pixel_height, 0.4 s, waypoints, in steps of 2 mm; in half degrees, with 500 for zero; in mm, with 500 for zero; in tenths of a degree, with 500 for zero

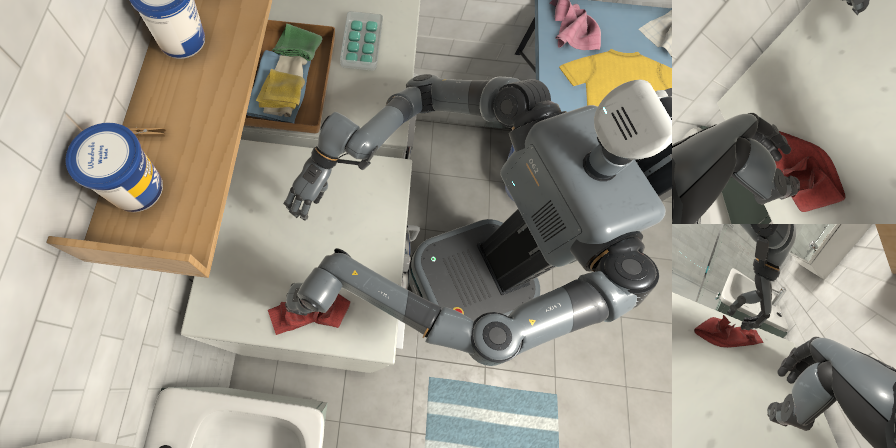R -70 1100 437, -12 98 -14, -61 -19 -77, 40, tips 17 19 123, 26 75 124, 6 75 124, -15 75 121. L -52 1161 203, 38 92 -12, 89 -40 -22, 34, tips 17 -21 124, 26 -72 124, 6 -72 125, -15 -72 121. Base. Camera 2095, 0 94 33, 100 0 0

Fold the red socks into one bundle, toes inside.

R309205497500500500501t500499500i500500500m500500500r500500500 L308303480507477531506t500503500i500497500m500497500r500497500 B500500500
